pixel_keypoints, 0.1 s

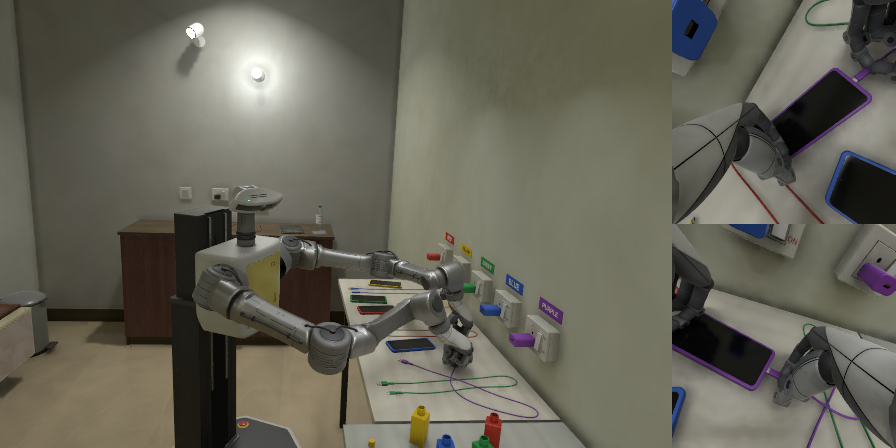R 365 439 1401, -6 92 39, 96 16 -24, 0, tips 19 44 121, 20 59 121, 7 49 68, -11 47 60. L 390 396 1572, -41 83 39, -85 -49 16, 0, tips 18 -40 122, 20 -55 121, 7 -47 80, -11 -44 71. Base. Camera 690, 4 -98 -19

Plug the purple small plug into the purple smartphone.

R623661507613707507620709507t501526485i507473478m500500500r500500500 L628641502605674503613682502t500500500i495468509m500500501r500500500 B500500500
